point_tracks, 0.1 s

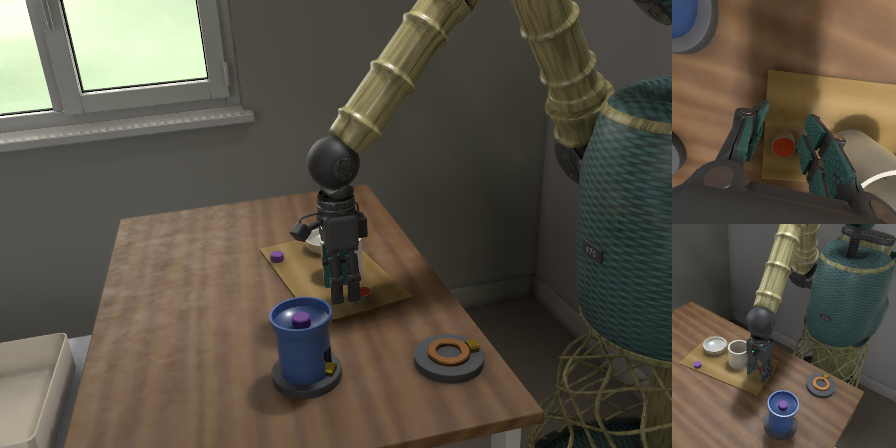R 10 109 1119, 6 91 41, -22 -39 89, 49. Camera 1451, -7 -91 -41
0: (336.6, 222.9, 1.070)
1: (345.1, 293.3, 1.089)
2: (336.4, 274.8, 1.150)

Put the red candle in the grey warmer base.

0: (349.2, 213.4, 1.075)
1: (358.0, 284.4, 1.092)
2: (347.9, 265.0, 1.158)
